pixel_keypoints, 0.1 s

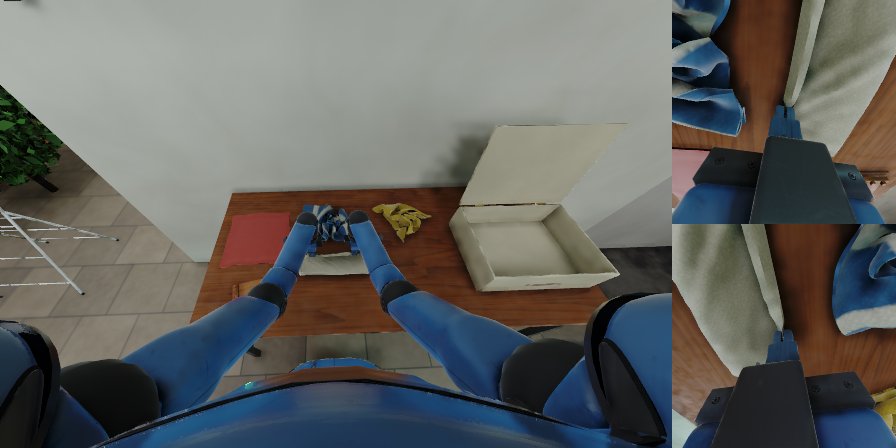R 79 121 970, 0 60 80, -4 -80 60, 2. L -101 127 966, 0 59 80, 4 80 -59, 3. Base. Camera 874, 0 -60 -80

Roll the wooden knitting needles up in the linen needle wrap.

R519516504517540508517538500 L473519504476547500476536508
